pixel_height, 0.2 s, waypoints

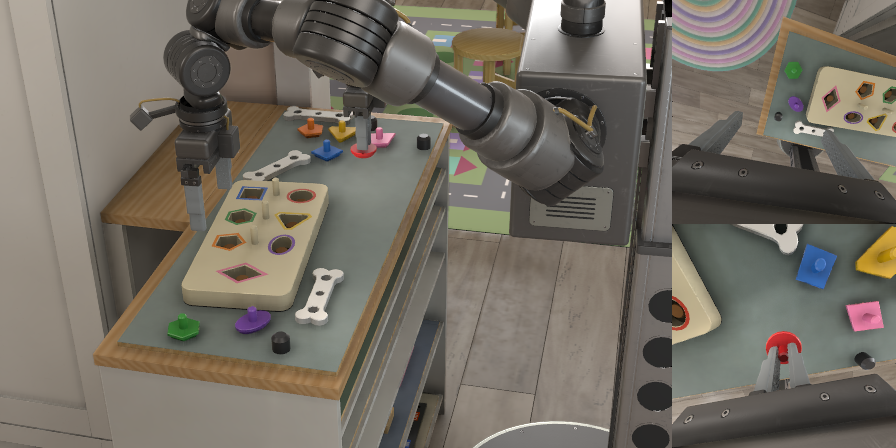R 18 938 1904, 1 100 0, 25 -1 97, 13. L -204 766 1379, 0 100 0, 22 0 98, 110. Base. Camera 1024, -2 51 86, 100 4 0

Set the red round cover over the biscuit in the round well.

R342147094500500501494 L211199259 B500500500
